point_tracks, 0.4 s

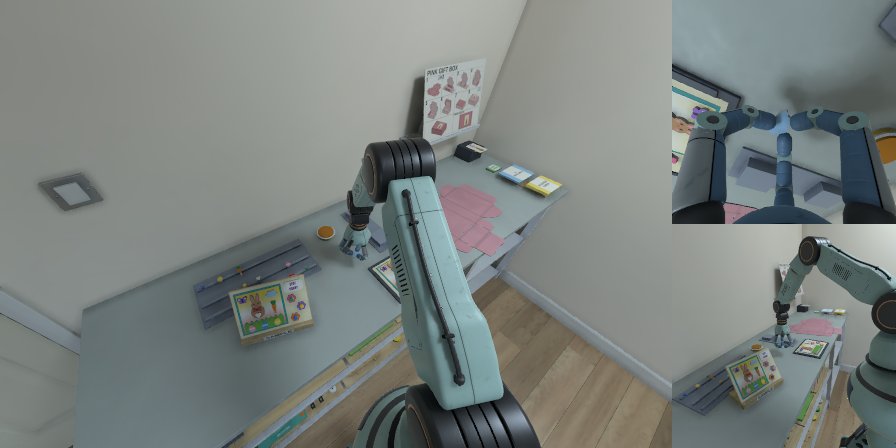R 74 114 944, 0 73 68, -55 -57 61, 18, tips 0 -18 132, 14 8 132, -14 9 133. Base. Camera 769, 0 -73 -68
0: (356.5, 230.5, 0.862)
1: (357.6, 256.3, 0.933)
2: (351.6, 249.9, 0.956)
3: (0.000, -0.018, 0.132)
4: (0.014, 0.008, 0.132)
5: (-0.014, 0.009, 0.133)
base: (0.000, 0.000, 0.000)

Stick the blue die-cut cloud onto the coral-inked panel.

0: (390.9, 230.5, 0.861)
1: (388.3, 255.1, 0.936)
2: (384.1, 251.2, 0.950)
3: (0.000, -0.017, 0.132)
4: (0.012, 0.007, 0.131)
5: (-0.012, 0.007, 0.131)
